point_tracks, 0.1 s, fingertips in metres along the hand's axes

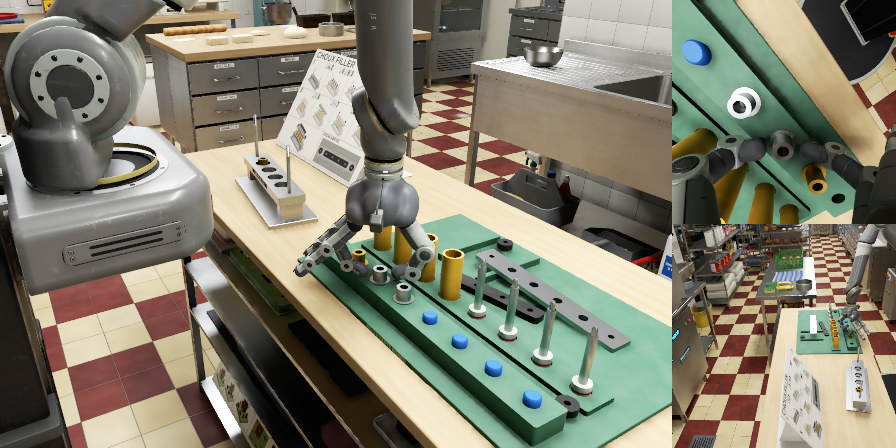R 71 84 944, 0 90 43, -98 -10 19, 37, tips 0 -32 157, 30 125 157, 0 29 160, -30 125 157. Base. Camera 1375, 0 -90 -44
0: (381.0, 207.6, 0.892)
1: (395.7, 276.4, 0.938)
2: (361.2, 272.5, 0.950)
3 thumb: (0.000, -0.032, 0.157)
4 index: (0.030, 0.125, 0.157)
5 middle: (0.000, 0.029, 0.160)
6 ring: (-0.030, 0.125, 0.157)
base: (0.000, 0.000, 0.000)

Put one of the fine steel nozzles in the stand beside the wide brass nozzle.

0: (381.0, 207.6, 0.892)
1: (392.8, 276.0, 0.939)
2: (364.2, 272.7, 0.949)
3 thumb: (0.000, -0.027, 0.157)
5 middle: (0.000, 0.024, 0.160)
base: (0.000, 0.000, 0.001)
